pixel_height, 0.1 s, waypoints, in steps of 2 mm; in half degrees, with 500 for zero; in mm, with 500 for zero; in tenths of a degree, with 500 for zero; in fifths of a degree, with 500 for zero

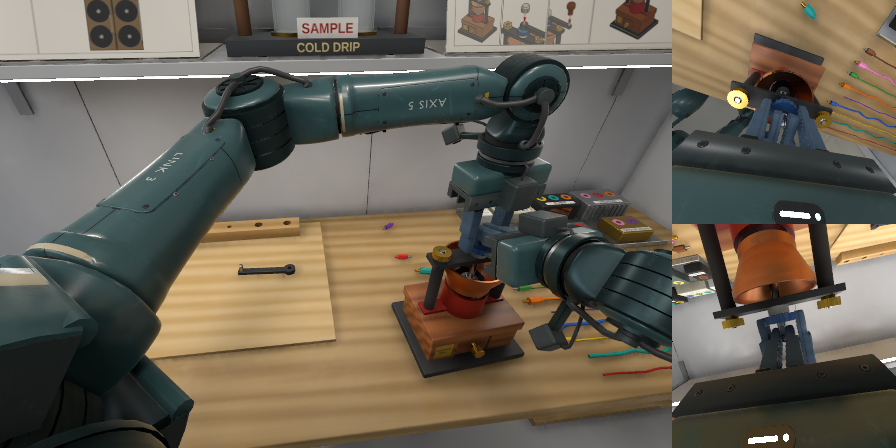R 211 271 362, -21 37 91, -97 1 -23, 6. L 210 288 365, 2 100 -1, 96 -2 28, 36. Base. Head 35 35. Camera 1255, 0 58 82, 100 0 0

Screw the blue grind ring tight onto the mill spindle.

R484231492500500499507 L479239483499500500507 B500500500 E496499
